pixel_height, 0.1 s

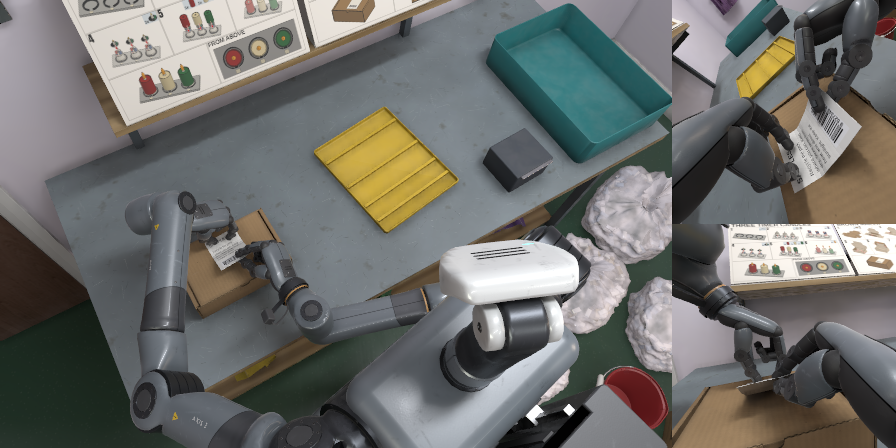R -173 1076 451, -78 54 31, 4 -45 89, 0, tips 17 41 123, 24 51 125, 6 45 65, -13 43 58. L -232 1097 508, -1 100 1, -84 0 -54, 7, tips 17 -30 124, 25 -63 125, 6 -44 75, -13 -40 67. Base. Camera 1189, 2 90 44, 100 -3 0

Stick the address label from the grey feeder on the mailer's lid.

R242255113500500500500t502504498i499495498r500500500 L220238083500500499501t499500500i500499500m500500500r500501500 B500500500
